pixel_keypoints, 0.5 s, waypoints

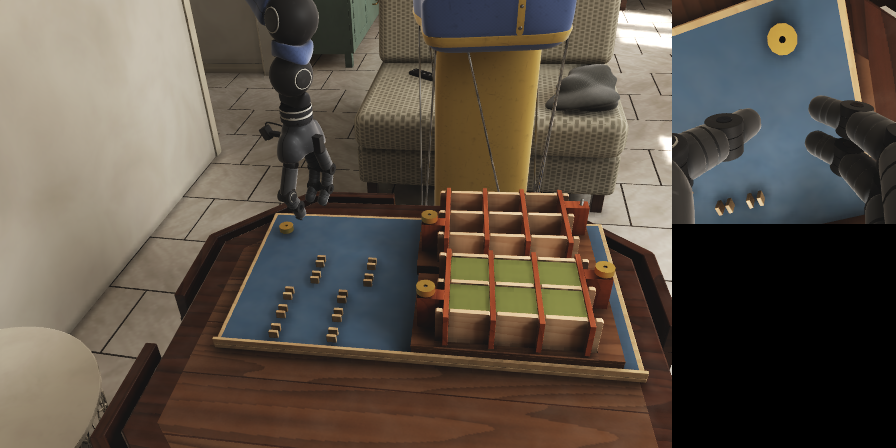R -56 -44 1204, 9 82 56, 52 -52 68, 36, tips 0 -30 177, 15 28 178, -15 29 178. Camera 1493, -8 -82 -57

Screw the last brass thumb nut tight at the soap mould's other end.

R438400533439486534453468529t500500500i500500500m500499500
